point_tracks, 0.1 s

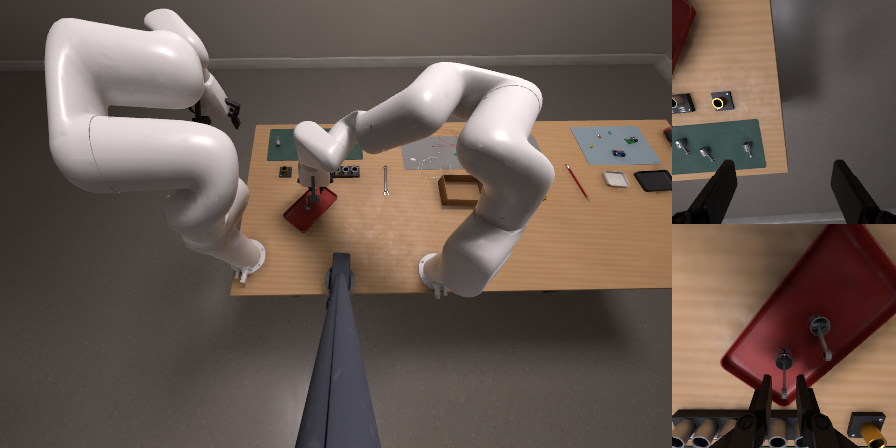R -72 -135 828, 0 37 93, -100 1 0, 26. L -370 -330 728, 0 37 93, -100 -7 3, 89. Camera 783, 0 -37 -93
0: (312.3, 166.9, 0.716)
1: (321.7, 186.4, 0.828)
2: (309.2, 186.6, 0.827)
10: (200.6, 86.9, 0.617)
11: (204.7, 120.5, 0.730)
12: (237.6, 122.5, 0.727)

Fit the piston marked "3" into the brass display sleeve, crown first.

0: (312.2, 166.1, 0.712)
1: (321.6, 185.8, 0.824)
2: (309.1, 186.0, 0.824)
